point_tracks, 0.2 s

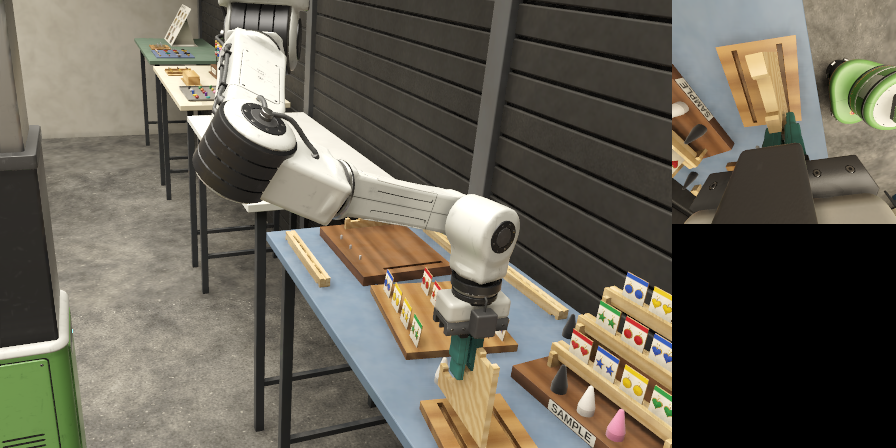R 188 212 955, -5 93 37, -97 5 -26, 8. Base. Camera 671, 5 -92 -38
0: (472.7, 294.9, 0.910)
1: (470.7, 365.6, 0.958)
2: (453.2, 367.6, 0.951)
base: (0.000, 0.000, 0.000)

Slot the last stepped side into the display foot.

0: (473.2, 269.3, 0.932)
1: (468.4, 339.4, 0.981)
2: (457.1, 341.7, 0.973)
